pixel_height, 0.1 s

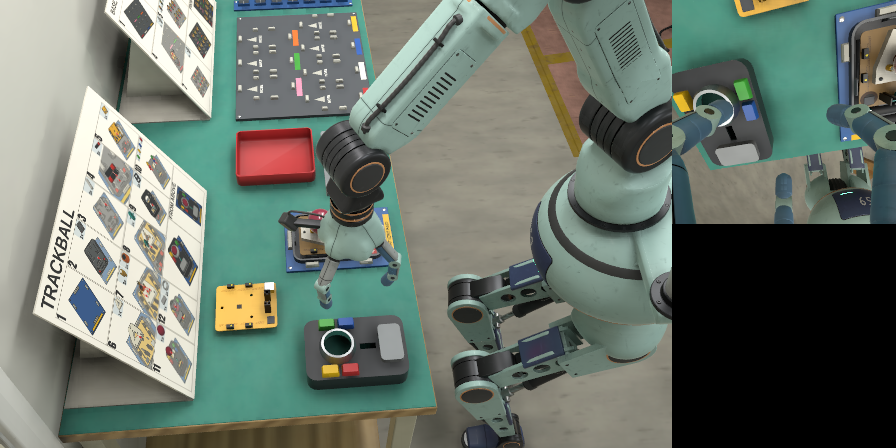R 27 867 606, 1 100 0, 60 0 80, 94, tips 0 -59 147, 45 26 146, -48 27 147. Base. Camera 972, 0 78 63, 100 -1 0

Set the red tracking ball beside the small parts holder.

R338248104501512500482t500508500i490494500m510495500 B500500500
